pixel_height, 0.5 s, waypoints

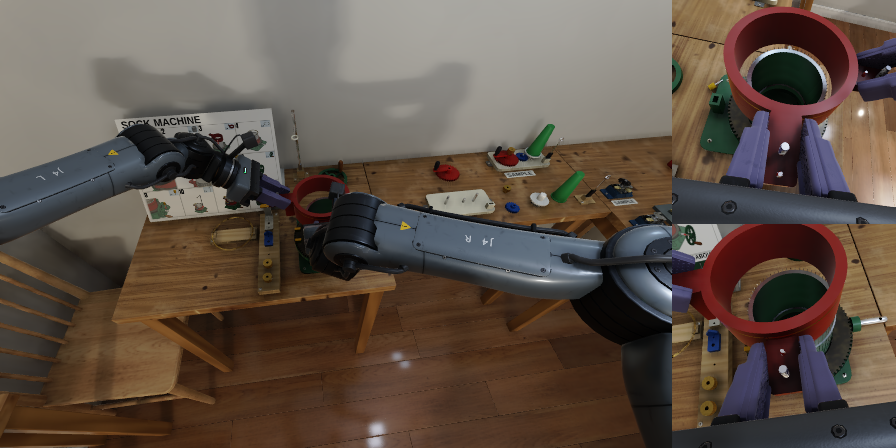R -21 507 374, -11 68 73, 99 1 14, 28. L -122 492 448, 74 66 10, 14 -1 -99, 28. Base. Camera 715, 0 80 60, 100 0 0

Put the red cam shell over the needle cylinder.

R324225210501500499472 L280195225501500500472 B498492488
